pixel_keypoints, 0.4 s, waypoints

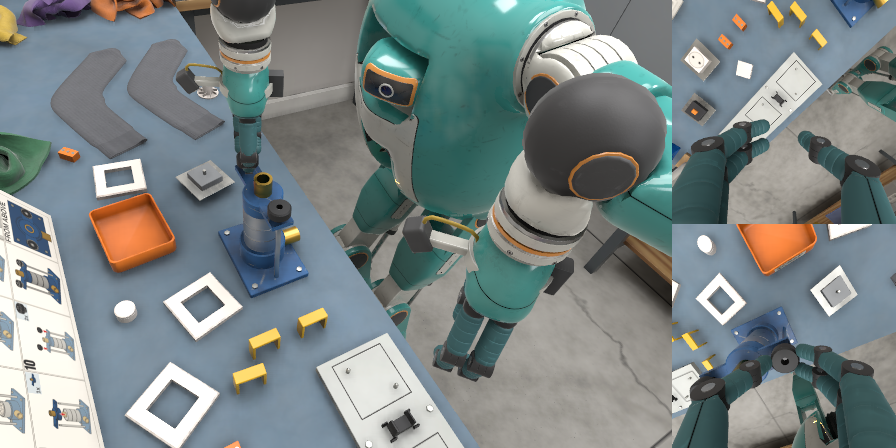R -126 -100 673, -12 65 75, -14 -76 64, 24, tips 0 -21 145, 12 21 146, -12 19 146. L 118 103 446, -12 65 75, 32 -69 65, 30, tips 0 24 145, 12 -24 147, -12 -24 147. Base. Camera 629, 12 -65 -75

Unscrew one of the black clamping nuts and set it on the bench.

R408284501398407500421381503t500498500i500504500m500504500 L672547500626625503617698497t500501500i500500500m500500500 B500500500
